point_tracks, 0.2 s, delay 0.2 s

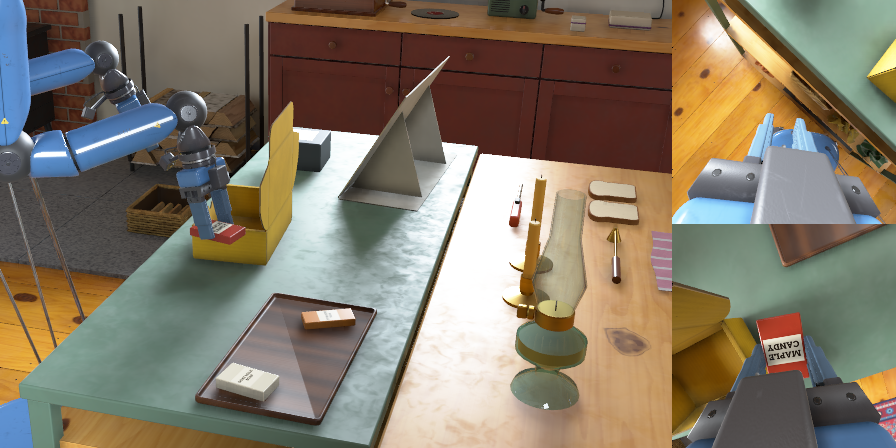R -226 5 1762, 21 94 27, -44 34 -83, 55. L -431 -190 2164, 38 79 48, 31 39 -87, 30. Base. Camera 819, 3 -92 -40
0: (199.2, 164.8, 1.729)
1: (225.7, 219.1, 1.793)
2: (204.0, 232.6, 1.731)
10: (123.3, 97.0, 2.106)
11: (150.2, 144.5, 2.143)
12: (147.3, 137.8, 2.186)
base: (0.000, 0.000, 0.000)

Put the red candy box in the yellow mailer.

0: (214.5, 149.3, 1.813)
1: (235.8, 200.1, 1.883)
2: (226.0, 212.3, 1.825)
10: (123.7, 97.1, 2.107)
11: (150.6, 144.6, 2.143)
12: (147.7, 138.0, 2.187)
